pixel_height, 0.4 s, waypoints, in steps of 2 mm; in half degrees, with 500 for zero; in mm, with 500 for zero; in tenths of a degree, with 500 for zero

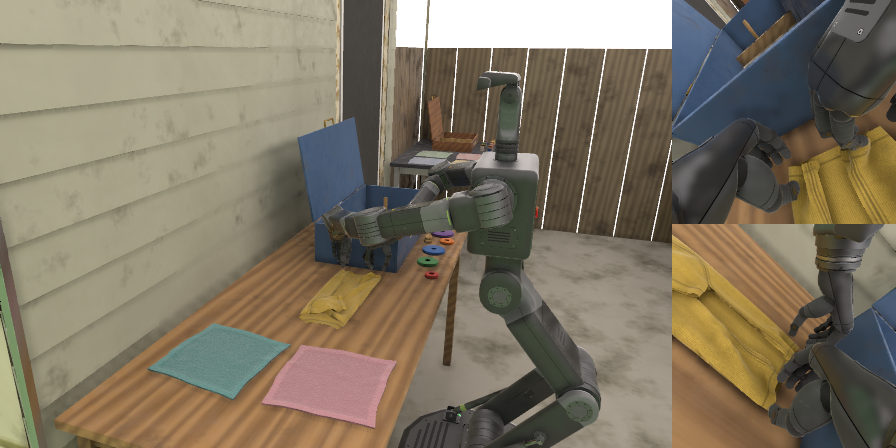R 154 736 1741, -1 100 0, -97 -1 26, 30, tips 15 25 124, 21 70 125, 4 69 125, -13 70 122, -28 72 109. L 36 734 1778, 0 100 -1, -21 -1 -98, 30, tips 15 -24 124, 21 -69 125, 4 -69 125, -13 -70 122, -28 -72 110. Base. Camera 1572, 0 31 95, 100 -1 0

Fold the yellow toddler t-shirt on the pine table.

R376276399502500504499t500500500i500499500m500500500r500500500l500499500 L344270399496500502499t500501500i500500500m500500500r500500500l500500500 B500500500
